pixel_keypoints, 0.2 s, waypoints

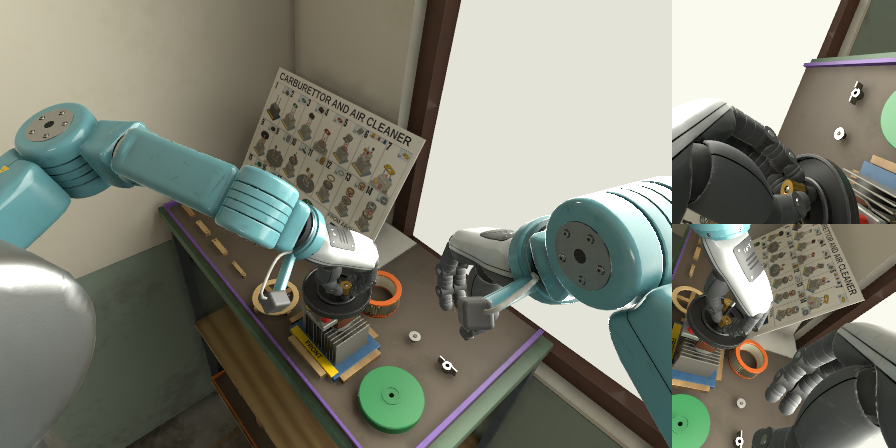R 133 94 448, -4 77 64, -16 -64 75, 22, tips 15 28 125, 24 65 125, 7 66 126. L 12 90 606, -6 58 81, -96 18 -21, 6, tips 17 -38 123, 23 -58 124, 6 -59 124. Base. Camera 620, 4 -77 -64

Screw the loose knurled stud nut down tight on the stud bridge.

R654503501632658497616606505t500500500i500500500m500501500 L504520502502590506515593493t502475489i497512496m500511495 B500500500
